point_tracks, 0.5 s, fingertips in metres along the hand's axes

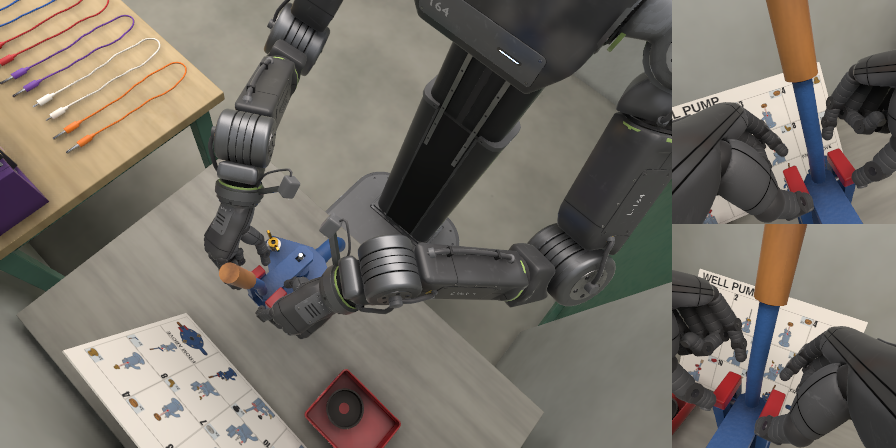R -127 71 664, 28 66 70, -69 64 -33, 25, tips 13 13 105, 12 66 105, 5 37 61, -8 33 55, -18 33 48. L -88 107 652, -44 0 90, 69 -64 33, 26, tips 13 -13 105, 12 -66 106, 5 -37 61, -8 -34 55, -18 -33 49. Base. Camera 962, 9 -38 -92
0: (212.0, 217.0, 0.581)
1: (261.3, 260.5, 0.672)
2: (238.5, 281.0, 0.657)
3 thumb: (0.013, 0.013, 0.105)
4 index: (0.012, 0.066, 0.105)
5 middle: (0.005, 0.037, 0.061)
6 ring: (-0.008, 0.033, 0.055)
7 little: (-0.018, 0.033, 0.048)
10: (306.3, 311.0, 0.544)
11: (286.5, 285.4, 0.659)
12: (263.8, 307.1, 0.644)
13 thumb: (0.013, -0.013, 0.105)
14 index: (0.012, -0.066, 0.106)
15 middle: (0.005, -0.037, 0.061)
16 ring: (-0.008, -0.034, 0.055)
17 little: (-0.018, -0.033, 0.049)
base: (0.000, 0.000, 0.000)

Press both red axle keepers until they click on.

0: (213.5, 218.7, 0.587)
1: (262.2, 261.5, 0.678)
2: (239.3, 282.1, 0.663)
5 middle: (0.005, 0.036, 0.063)
7 little: (-0.017, 0.033, 0.050)
10: (306.7, 311.5, 0.550)
11: (287.2, 285.9, 0.666)
12: (264.3, 307.7, 0.651)
15 middle: (0.005, -0.036, 0.062)
17 little: (-0.017, -0.032, 0.050)
